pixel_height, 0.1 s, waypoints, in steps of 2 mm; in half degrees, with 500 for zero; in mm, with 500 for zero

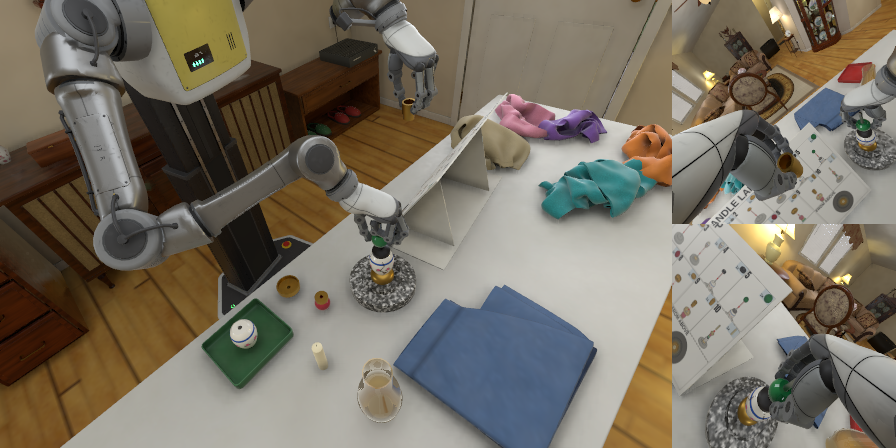R 28 540 496, 0 100 0, 97 0 -24, 31, tips 14 25 134, 26 71 136, 7 72 136, -11 44 64. L 112 348 690, 0 100 0, -66 0 75, 20, tips 16 -32 134, 26 -70 135, 7 -67 135, -11 -47 60. Camera 1492, -9 70 71, 99 12 0

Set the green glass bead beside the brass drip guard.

R379225491499498499486t501515496i499492498m500493498r500501497 L409102572500500500485t493483494i498512497m500505498r500500500
